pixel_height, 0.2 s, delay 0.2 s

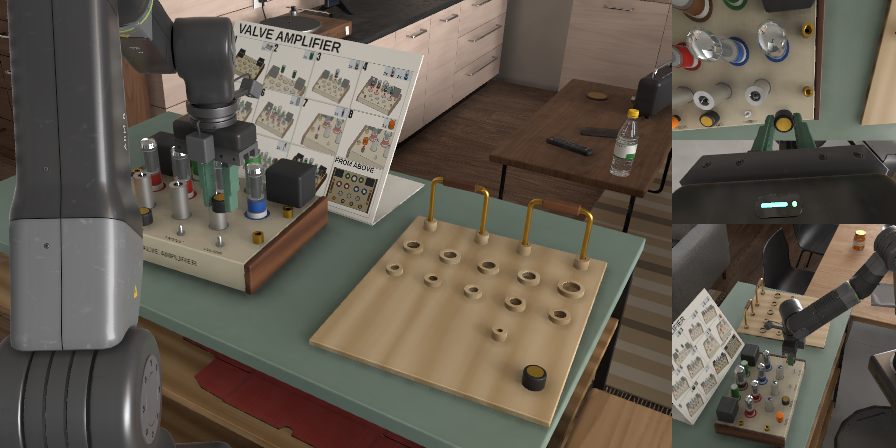R -165 481 917, 1 100 -1, 89 -1 -45, 26. Base. Camera 610, 0 49 87, 100 -1 0

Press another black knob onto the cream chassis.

R179194125500500501474 B500500500
